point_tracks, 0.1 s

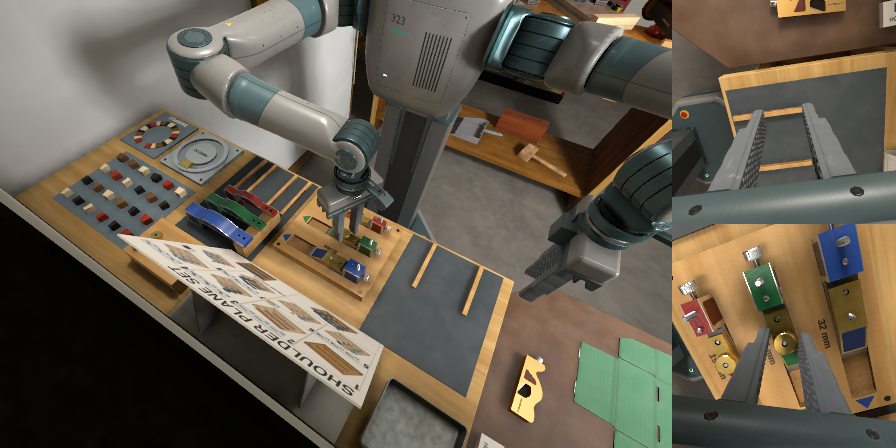R 24 19 718, -3 58 82, -85 41 -32, 31. L 347 105 530, -4 58 81, -53 68 -51, 40. Base. Camera 649, 3 -58 -81
0: (348.4, 198.5, 0.620)
1: (354.0, 226.4, 0.726)
2: (335.9, 235.4, 0.710)
10: (578.9, 247.5, 0.432)
11: (528.0, 296.0, 0.515)
12: (534.7, 269.5, 0.545)
base: (0.000, 0.000, 0.000)

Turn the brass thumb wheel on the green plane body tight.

0: (348.8, 198.3, 0.620)
1: (348.7, 229.0, 0.721)
2: (341.5, 232.6, 0.715)
10: (578.7, 247.1, 0.432)
11: (528.0, 295.7, 0.515)
12: (534.7, 269.3, 0.545)
